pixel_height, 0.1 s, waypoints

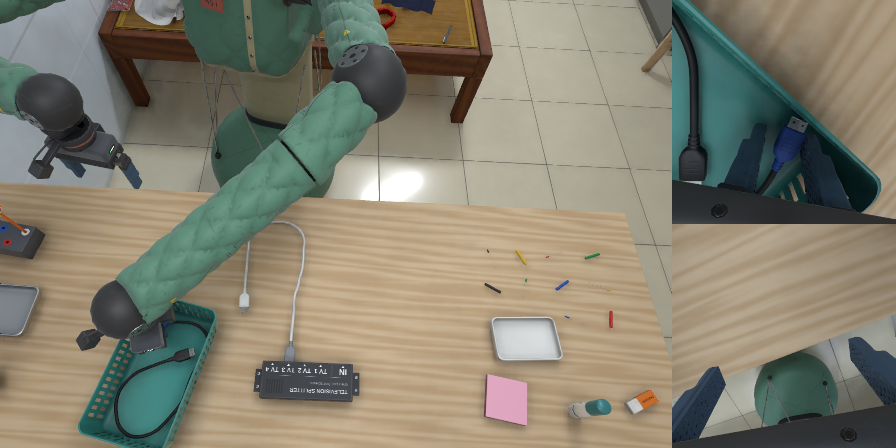R -427 744 484, 0 100 0, -98 0 20, 110. L -308 849 214, -9 99 14, -27 -16 95, 31. Camera 869, 4 89 46, 100 -4 0

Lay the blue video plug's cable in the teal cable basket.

R107175125500500500500 L159324020500500500499
